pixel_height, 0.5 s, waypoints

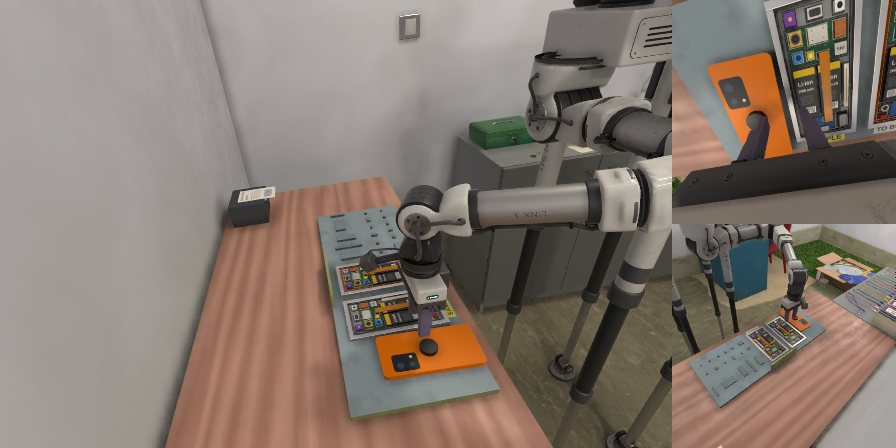R 98 491 441, 0 100 0, -12 0 99, 43. Base. Camera 544, -6 53 85, 99 11 0

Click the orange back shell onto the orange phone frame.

R428336052500500500500 B500500500
